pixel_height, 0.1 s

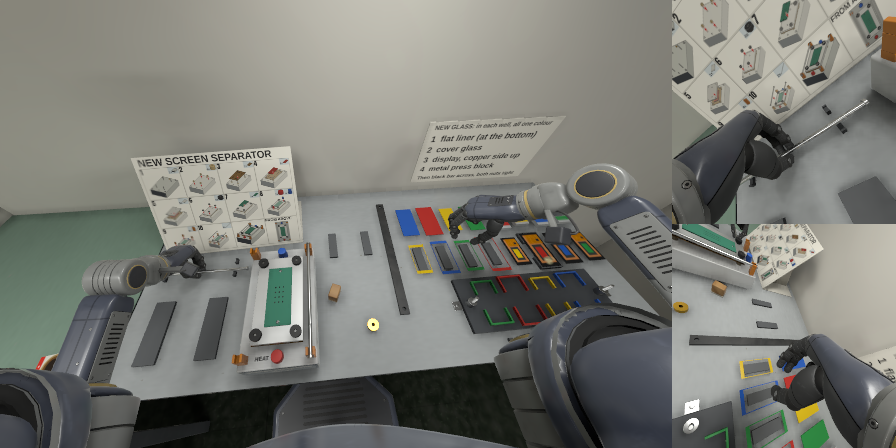R 318 451 318, 0 100 0, -83 0 56, 28, tips 15 25 124, 24 68 125, 6 68 125, -10 41 66, -22 39 59. L -396 590 291, -1 100 0, 9 0 -100, 2, tips 15 -38 124, 24 -55 126, 6 -55 125, -10 -42 56, -22 -41 52. Base. Head -6 52. Camera 623, 0 78 62, 100 0 0

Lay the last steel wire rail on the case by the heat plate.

R465235172500500500501t500500500i500500500m500500500r500500500l500501499 L196269043500500500498t501486495i499507497m500507497r500500500l501501501 B500500500
